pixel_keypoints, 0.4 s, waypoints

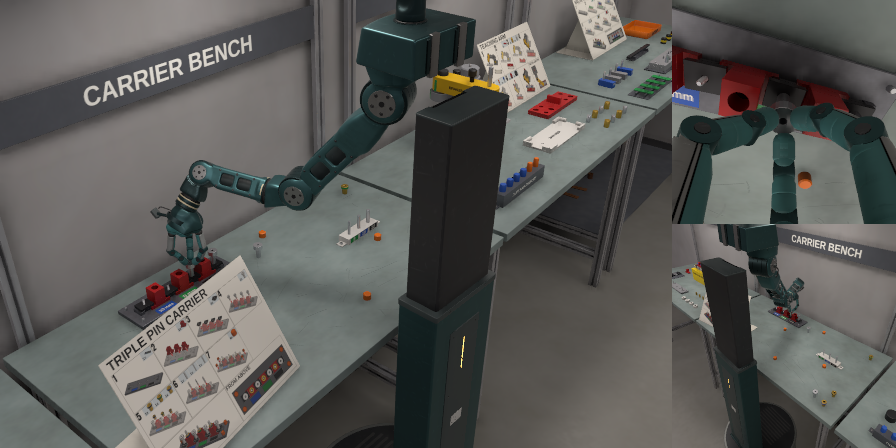R -391 92 1953, 1 86 51, 81 -31 50, 13, tips 0 -14 152, 13 7 152, -13 8 152. Base. Camera 1174, -1 -85 -52

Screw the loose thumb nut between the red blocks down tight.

R349493500346552504361550497t500497502i501500501m500500501 B500500500
